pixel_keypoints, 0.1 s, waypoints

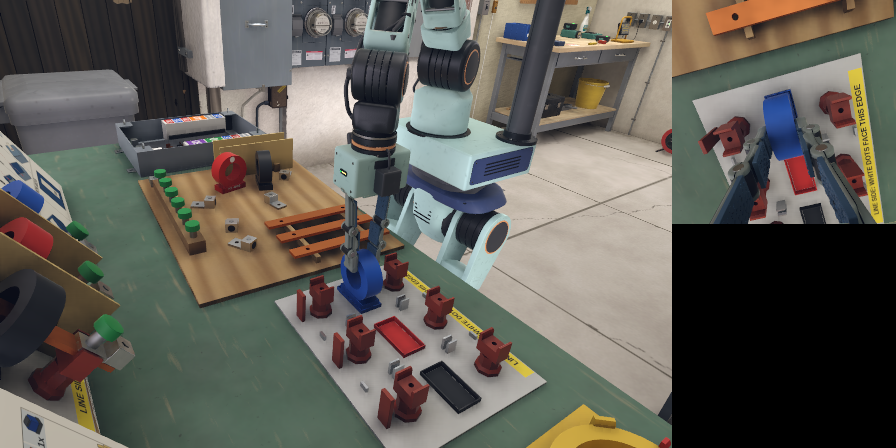R 43 50 738, -5 87 49, 85 -22 48, 30. Base. Camera 491, 5 -87 -48

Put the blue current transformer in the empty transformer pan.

R532445501510552496541538505 B500500500
